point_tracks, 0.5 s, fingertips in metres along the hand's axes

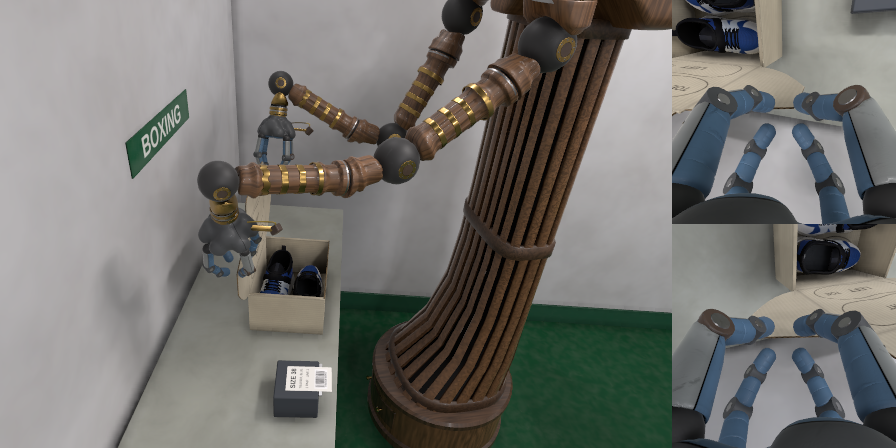R -213 -183 1591, -12 97 19, -72 5 -69, 37, tips 0 -29 179, 28 0 179, 0 28 179, -28 0 179. L -247 98 1155, -4 65 76, 67 58 -46, 37, tips 0 29 179, 28 0 179, 0 -28 179, -28 0 179. Base. Camera 1827, 6 -85 -52
0: (275.3, 133.1, 1.568)
1: (278.8, 169.2, 1.611)
2: (265.0, 168.7, 1.571)
3 thumb: (0.000, -0.029, 0.179)
4 index: (0.028, 0.000, 0.179)
5 middle: (0.000, 0.028, 0.179)
6 ring: (-0.028, 0.000, 0.179)
10: (228.0, 231.8, 1.064)
11: (241.1, 270.2, 1.142)
12: (227.9, 255.8, 1.168)
13 thumb: (0.000, 0.029, 0.179)
14 index: (0.028, 0.000, 0.179)
15 middle: (0.000, -0.028, 0.179)
16 ring: (-0.028, 0.000, 0.179)
base: (0.000, 0.000, 0.000)

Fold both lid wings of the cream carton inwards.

0: (269.9, 135.3, 1.581)
1: (275.5, 170.5, 1.628)
2: (261.9, 171.2, 1.589)
5 middle: (0.000, 0.029, 0.179)
10: (228.3, 231.7, 1.064)
11: (241.4, 270.0, 1.142)
12: (228.2, 255.6, 1.168)
15 middle: (0.000, -0.027, 0.179)
16 ring: (-0.027, 0.000, 0.179)
